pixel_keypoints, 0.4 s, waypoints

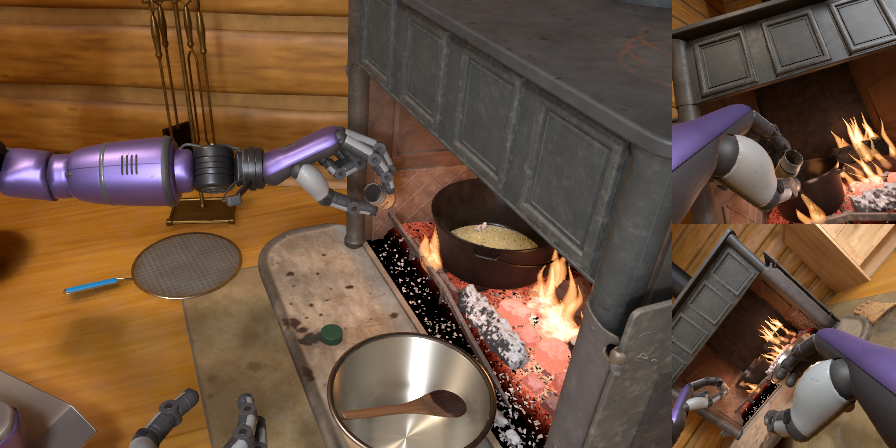R -182 280 947, 24 -50 83, 97 13 -19, 65, tips 26 36 218, 41 127 219, 11 127 219, -17 71 116, -37 68 105. L 83 -60 1290, 80 55 25, -59 80 15, 32, tips 27 -53 217, 41 -110 218, 11 -113 219, -17 -75 98, -39 -73 89. Camera 1065, 0 -83 -56

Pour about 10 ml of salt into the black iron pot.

R345865500355767499405781500t500500500i500500500m500500500r500500500l500500500 L473415515510482500522462509t501474492i499511497m500514495r500500500l501500500
